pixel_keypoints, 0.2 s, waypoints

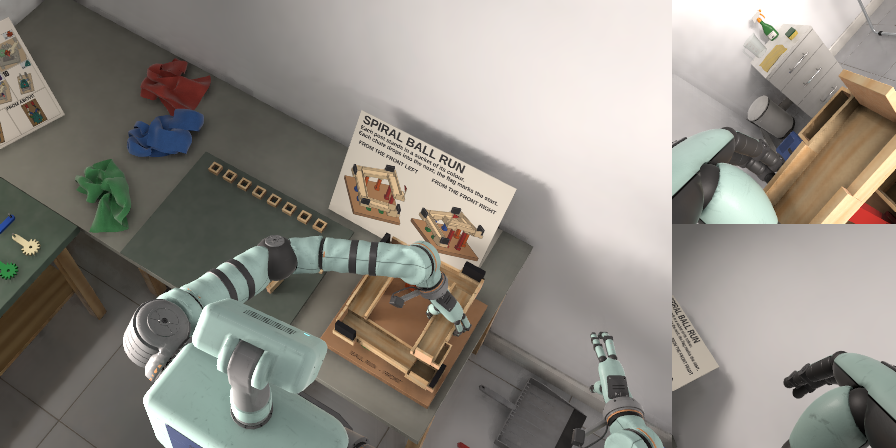R 478 256 1428, 1 -10 99, 3 -99 -10, 81, tips 13 -10 103, 18 89 104, 3 90 105. L 237 217 1689, -1 47 88, -84 -48 25, 51, tips 13 -5 105, 18 -69 105, 3 -69 105. Base. Camera 2501, 1 -49 -87

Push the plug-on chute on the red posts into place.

R779735500t500500500i500500500m500500500 L614615503595637502618657504t501486499i500508499m501506499 B500500500
